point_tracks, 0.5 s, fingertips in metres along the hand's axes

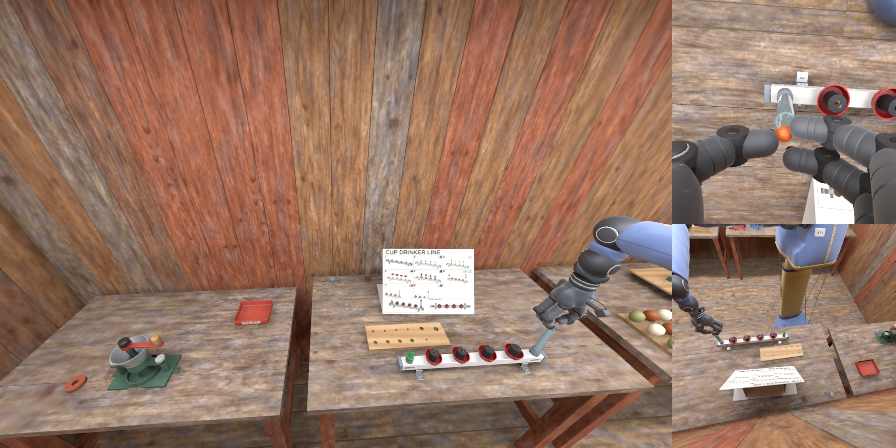R 734 335 755, 1 87 49, -100 3 -4, 5, tips 0 -16 158, 15 14 160, -15 10 159. Base. Camera 882, -1 -87 -49
0: (570.9, 297.2, 0.696)
1: (556.3, 322.2, 0.756)
2: (549.1, 322.6, 0.755)
3 thumb: (0.000, -0.016, 0.158)
4 index: (0.015, 0.014, 0.160)
5 middle: (-0.015, 0.010, 0.159)
base: (0.000, 0.000, 0.000)

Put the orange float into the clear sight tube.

0: (570.1, 297.2, 0.697)
1: (555.5, 322.2, 0.757)
2: (548.5, 322.6, 0.756)
4 index: (0.015, 0.013, 0.159)
5 middle: (-0.015, 0.011, 0.159)
base: (0.000, 0.000, 0.001)
